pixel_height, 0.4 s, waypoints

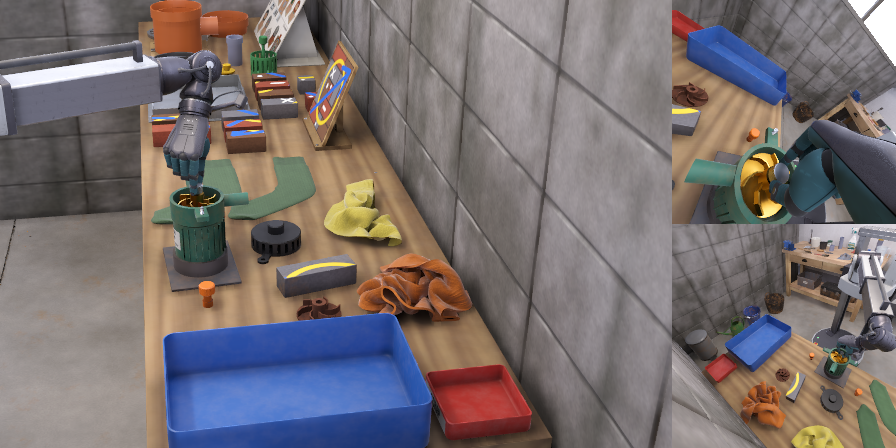R -269 803 1709, -1 100 0, -18 0 -98, 3, tips 14 31 122, 15 64 122, 7 33 70, -8 29 64, -17 31 57. Base. Camera 990, 1 46 89, 100 -1 0

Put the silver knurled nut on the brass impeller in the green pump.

R196183190500500500501t499500500i500501500m500500500r500500500l500500501
